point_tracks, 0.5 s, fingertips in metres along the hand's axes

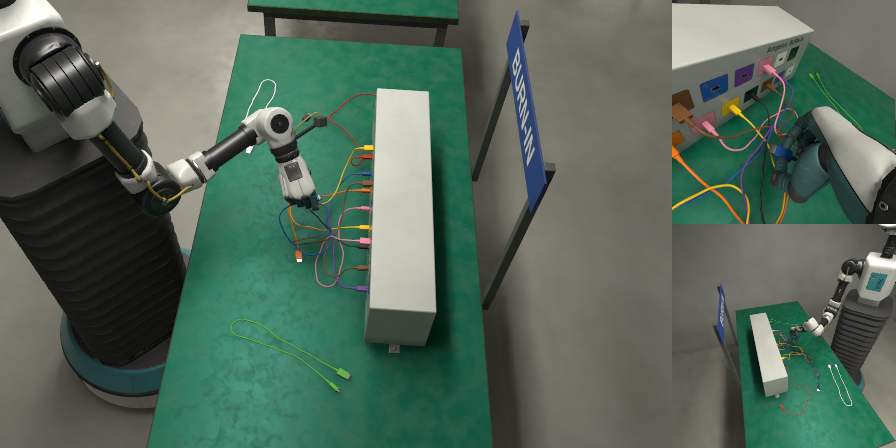R -54 -54 1554, 24 50 83, 25 80 -55, 4, tips 18 32 107, 18 57 109, 7 45 63, -10 43 55, -22 42 51. Base. Camera 1344, 3 -57 -82
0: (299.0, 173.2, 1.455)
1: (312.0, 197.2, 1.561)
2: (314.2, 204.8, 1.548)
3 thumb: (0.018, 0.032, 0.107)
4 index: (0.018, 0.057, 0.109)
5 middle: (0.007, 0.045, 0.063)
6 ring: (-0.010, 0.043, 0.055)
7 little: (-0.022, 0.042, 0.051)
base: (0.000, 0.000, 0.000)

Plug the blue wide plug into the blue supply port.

0: (298.6, 174.4, 1.453)
1: (311.8, 198.9, 1.558)
2: (313.6, 205.2, 1.547)
3 thumb: (0.017, 0.038, 0.102)
4 index: (0.021, 0.043, 0.101)
7 little: (-0.021, 0.042, 0.051)
base: (-0.001, -0.001, 0.001)
